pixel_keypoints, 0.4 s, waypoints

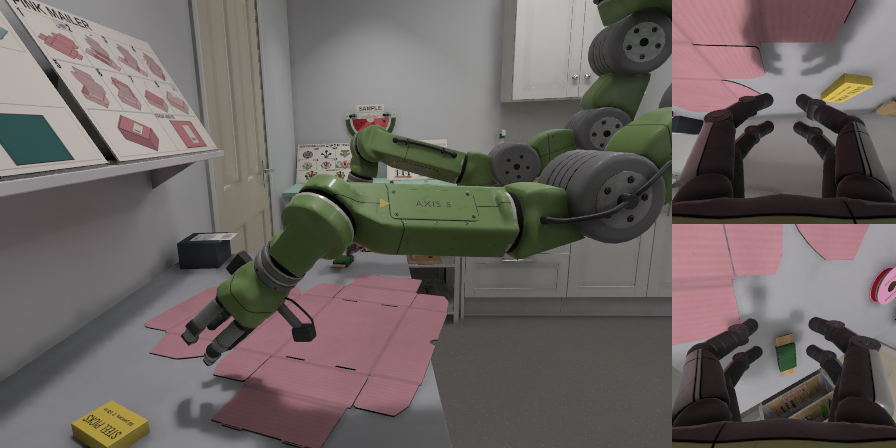R 10 48 1035, -28 90 34, -88 -38 30, 55, tips 18 -36 147, 18 35 146, -18 35 146, -18 -35 146. L -168 157 575, -62 66 43, -40 22 -89, 24, tips 18 20 147, 18 -20 147, -18 -20 147, -18 20 147. Base. Camera 1215, -4 -98 -22

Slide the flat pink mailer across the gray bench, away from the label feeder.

R514474497515551496486531498t500500500i500500500m500500500r500500500 L422618494364708489387681497i500500500m500500500r500500500 B500500500
